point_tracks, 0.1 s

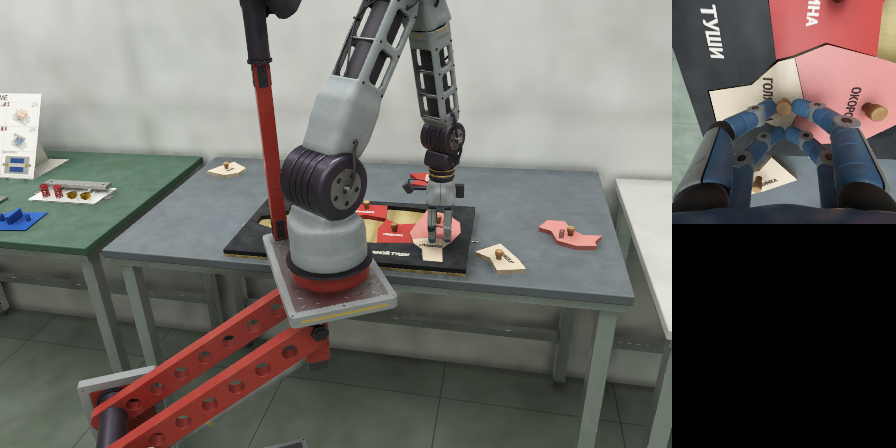R 253 27 1459, 5 89 44, 20 -44 87, 15, tips 18 -15 146, 18 16 146, -18 8 146, -18 -6 147. Base. Camera 739, -6 -89 -45
0: (440.2, 188.6, 1.405)
1: (438.5, 237.3, 1.443)
2: (439.2, 230.6, 1.474)
3: (0.018, -0.015, 0.146)
4: (0.018, 0.016, 0.146)
5: (-0.018, 0.008, 0.146)
6: (-0.018, -0.006, 0.147)
base: (0.000, 0.000, 0.000)

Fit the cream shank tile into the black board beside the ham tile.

0: (440.1, 188.8, 1.405)
1: (438.4, 237.8, 1.441)
2: (439.2, 230.3, 1.476)
3: (0.018, -0.018, 0.146)
4: (0.018, 0.019, 0.146)
5: (-0.018, 0.011, 0.146)
6: (-0.018, -0.009, 0.147)
